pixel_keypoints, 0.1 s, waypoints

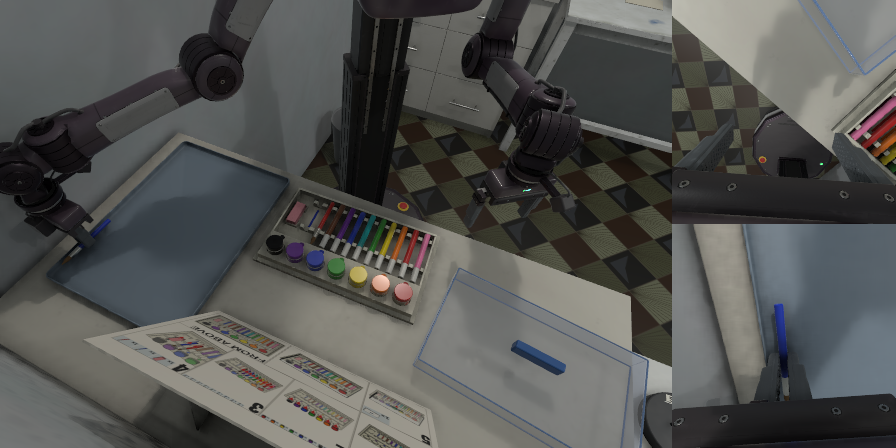R -523 31 746, -2 58 82, 90 37 -23, 8. L 323 -17 721, -2 57 82, -98 16 -14, 110. Base. Camera 670, 2 -58 -82

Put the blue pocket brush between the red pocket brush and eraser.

R212451460246506464253512467 L685425500629494500687478500 B500501500
